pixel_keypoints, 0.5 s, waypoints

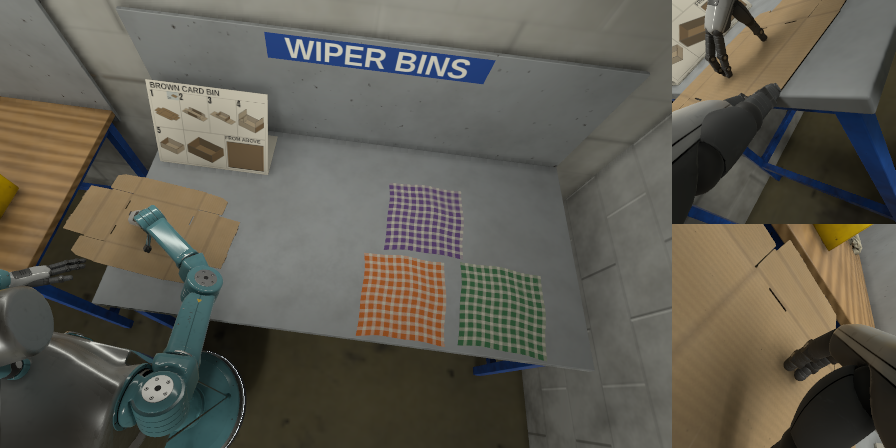R -639 6 1241, 3 21 98, -93 -35 11, 96, tips 15 -10 124, 21 105 124, 4 106 125. L -885 203 1131, 7 53 84, -69 64 -35, 29, tips 55 -104 75, 27 -143 96, 4 -153 102. Base. Camera 1978, 5 -44 -90

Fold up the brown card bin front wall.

R298490505331511505305495504t505506501i500493502m500500500 L210575538229608533246588535t500500500i500500500m500500501 B500499500
